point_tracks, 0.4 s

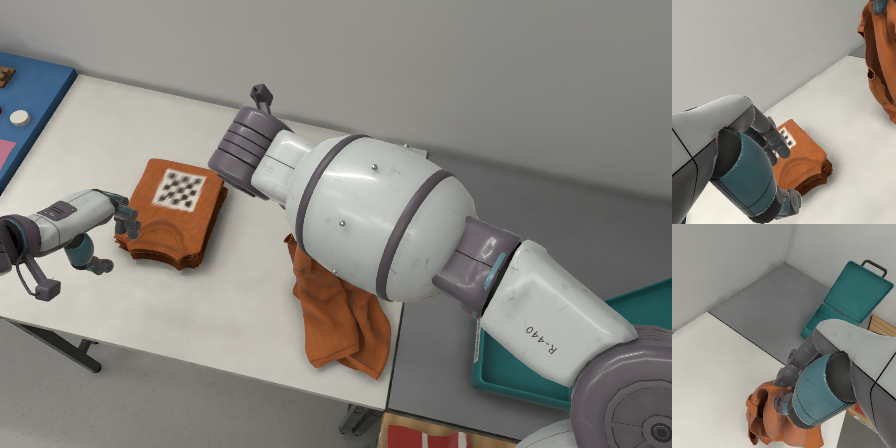R -32 -25 809, -24 27 93, 97 12 21, 0, tips 22 52 151, 31 68 154, 6 66 153. L -362 37 827, 5 43 90, -39 84 -38, 44, tips 21 -26 153, 30 -90 155, 6 -91 155. Base. Camera 986, 7 -47 -88
0: (333.1, 181.3, 0.697)
1: (309.3, 206.6, 0.807)
2: (321.5, 208.3, 0.811)
3: (0.022, 0.052, 0.151)
4: (0.031, 0.068, 0.154)
5: (0.006, 0.066, 0.153)
10: (77.7, 212.7, 0.719)
11: (103.8, 262.5, 0.815)
12: (125.4, 229.0, 0.839)
13: (0.021, -0.026, 0.153)
14: (0.030, -0.090, 0.155)
15: (0.006, -0.091, 0.155)
base: (0.000, 0.000, 0.000)

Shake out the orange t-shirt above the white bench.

0: (321.6, 169.6, 0.766)
1: (301.7, 195.1, 0.876)
2: (313.0, 196.1, 0.880)
3: (0.025, 0.071, 0.144)
4: (0.029, 0.052, 0.147)
5: (0.007, 0.061, 0.150)
10: (77.3, 212.9, 0.718)
11: (103.6, 262.8, 0.814)
12: (125.3, 229.1, 0.839)
13: (0.022, -0.026, 0.153)
14: (0.030, -0.091, 0.155)
